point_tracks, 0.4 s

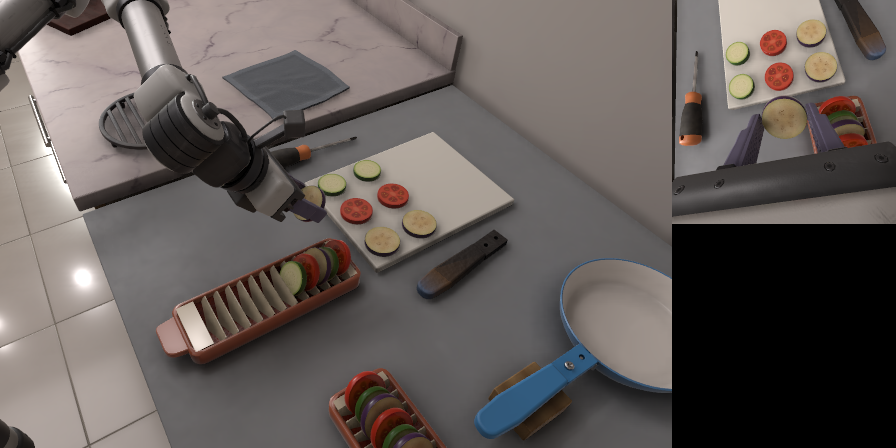R -43 -34 707, 53 27 81, 52 64 -56, 51. Base. Camera 593, 3 -67 -74
0: (248.4, 168.6, 0.611)
1: (292.9, 184.2, 0.727)
2: (317.4, 215.1, 0.688)
base: (0.000, 0.000, 0.000)

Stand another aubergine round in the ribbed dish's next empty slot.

0: (245.8, 167.6, 0.609)
1: (291.4, 183.6, 0.724)
2: (315.2, 213.9, 0.686)
base: (-0.059, 0.042, 0.002)
